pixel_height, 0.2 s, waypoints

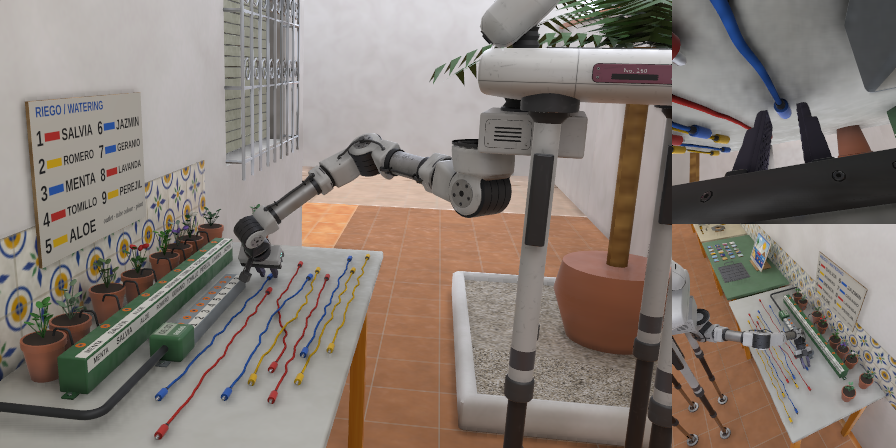R -175 570 1768, 14 70 70, -98 1 19, 26. Base. Camera 592, 1 23 97, 100 -2 0

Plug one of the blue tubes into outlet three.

R268274015500500500500
